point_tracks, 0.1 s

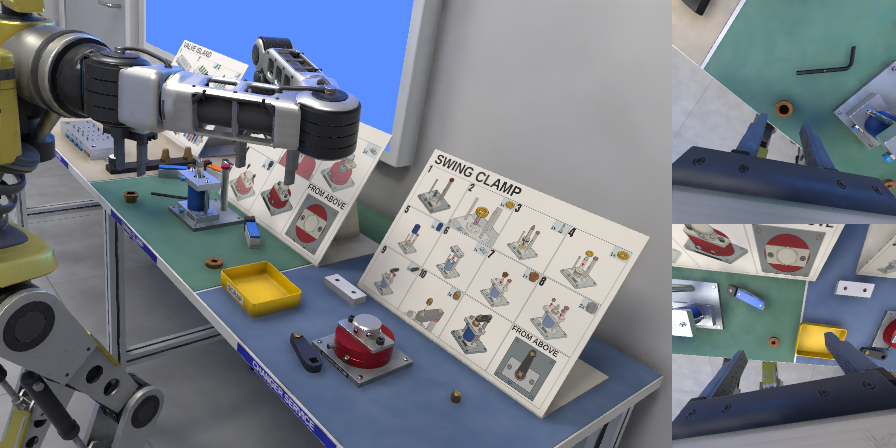R -133 -102 1130, -12 91 40, 82 32 -47, 108. L -464 -128 1371, -12 91 40, 92 26 -30, 46. Base. Camera 567, 12 -91 -40
0: (268.9, 104.9, 1.082)
1: (238.2, 159.2, 1.160)
2: (290.9, 178.0, 1.100)
10: (129.2, 114.3, 1.323)
11: (141.9, 169.7, 1.361)
12: (117.9, 162.9, 1.381)
base: (0.000, 0.000, 0.000)

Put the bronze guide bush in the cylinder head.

10: (129.3, 119.2, 1.327)
11: (141.9, 174.3, 1.365)
12: (118.0, 167.5, 1.385)
